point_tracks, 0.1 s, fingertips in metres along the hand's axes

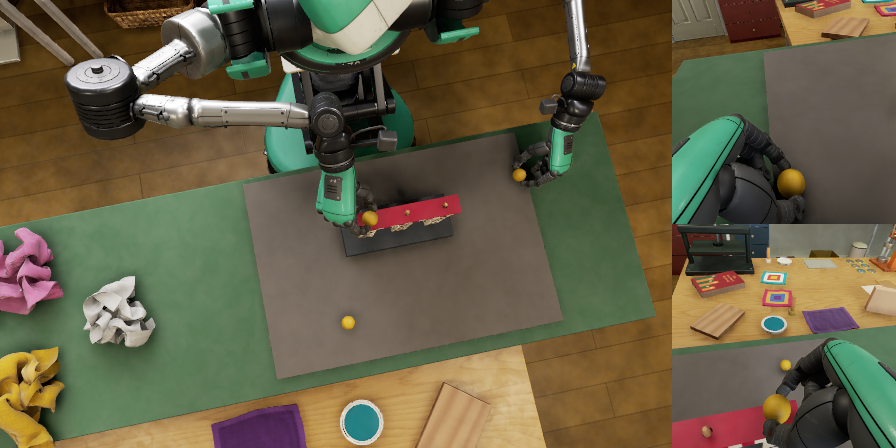R 58 -9 849, 48 29 83, -33 94 -13, 14, tips 15 25 124, 16 64 126, 6 45 62, -10 43 55, -22 42 51. L 425 -114 1067, -47 31 82, -37 -92 13, 15, tips 15 -25 125, 15 -66 126, 6 -44 74, -10 -40 67, -21 -39 60. Base. Camera 1865, 0 -14 -99
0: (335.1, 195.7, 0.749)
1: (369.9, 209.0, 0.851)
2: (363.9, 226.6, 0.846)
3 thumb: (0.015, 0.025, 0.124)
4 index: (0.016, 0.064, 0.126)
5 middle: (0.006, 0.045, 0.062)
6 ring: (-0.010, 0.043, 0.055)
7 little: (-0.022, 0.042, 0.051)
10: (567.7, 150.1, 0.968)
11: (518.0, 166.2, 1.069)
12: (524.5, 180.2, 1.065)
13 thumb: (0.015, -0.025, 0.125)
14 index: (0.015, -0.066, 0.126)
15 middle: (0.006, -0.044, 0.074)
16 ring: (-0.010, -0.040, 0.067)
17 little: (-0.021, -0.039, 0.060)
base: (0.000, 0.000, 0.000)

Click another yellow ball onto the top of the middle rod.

0: (335.2, 196.6, 0.756)
1: (368.4, 213.3, 0.856)
2: (365.0, 223.5, 0.854)
3 thumb: (0.016, 0.037, 0.122)
4 index: (0.017, 0.053, 0.122)
6 ring: (-0.011, 0.043, 0.055)
10: (567.8, 149.9, 0.968)
11: (519.5, 169.2, 1.068)
12: (523.2, 177.1, 1.065)
13 thumb: (0.015, -0.027, 0.124)
14 index: (0.015, -0.064, 0.125)
15 middle: (0.006, -0.044, 0.075)
